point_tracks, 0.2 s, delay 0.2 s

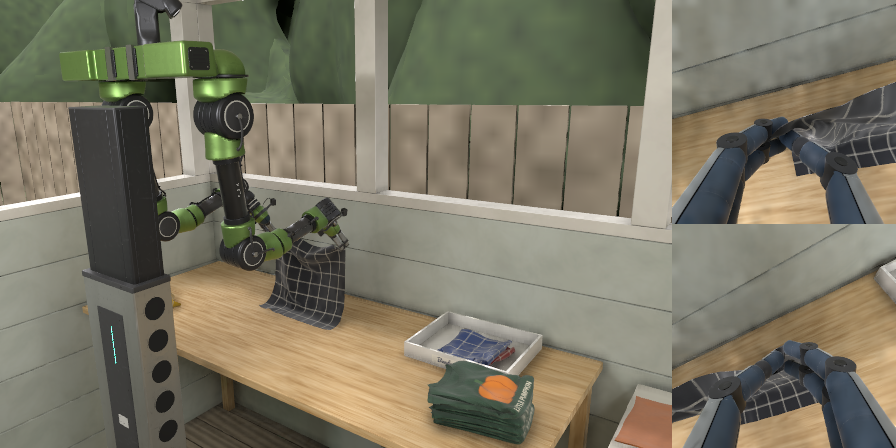R 17 75 1998, 40 63 67, 58 40 -71, 0, tips 0 -9 147, 12 8 148, -12 6 148. L -244 37 2194, 39 63 67, 58 39 -71, 0, tips 0 4 145, 12 -4 148, -12 -3 146. Base. Camera 1659, -2 -97 -25
0: (326.3, 222.9, 1.918)
1: (338.2, 242.7, 2.006)
2: (341.5, 245.1, 1.991)
3: (0.000, -0.009, 0.147)
4: (0.012, 0.008, 0.148)
5: (-0.012, 0.006, 0.148)
10: (258.2, 212.9, 2.113)
11: (274.3, 233.5, 2.187)
12: (271.8, 231.5, 2.201)
13: (0.000, 0.004, 0.145)
14: (0.012, -0.004, 0.148)
15: (-0.012, -0.003, 0.146)
base: (0.000, 0.000, 0.000)

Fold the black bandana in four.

0: (332.6, 231.1, 1.953)
1: (344.5, 249.9, 2.042)
2: (347.5, 252.4, 2.027)
3: (0.000, 0.005, 0.141)
4: (0.012, -0.003, 0.144)
5: (-0.012, -0.006, 0.144)
10: (265.1, 220.8, 2.149)
11: (281.0, 240.5, 2.223)
12: (278.4, 238.4, 2.238)
13: (0.000, -0.005, 0.141)
14: (0.012, 0.006, 0.144)
15: (-0.012, 0.002, 0.144)
